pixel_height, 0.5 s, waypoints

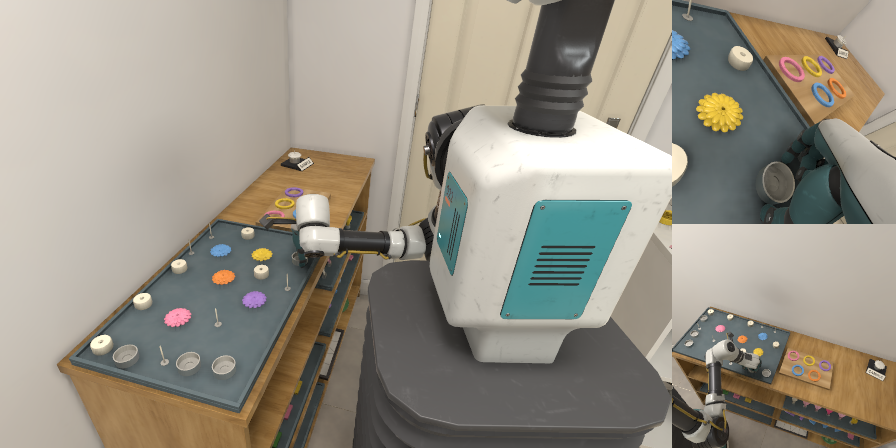R -72 617 845, 0 100 2, -21 -2 98, 32, tips 15 14 124, 15 79 125, 6 44 74, -10 40 66, -21 39 60. Base. Camera 650, 2 52 85, 100 -4 0

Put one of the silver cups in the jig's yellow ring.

R299254034499500500490t500508500i500493500m500500500r500500500l500500501 B500500500
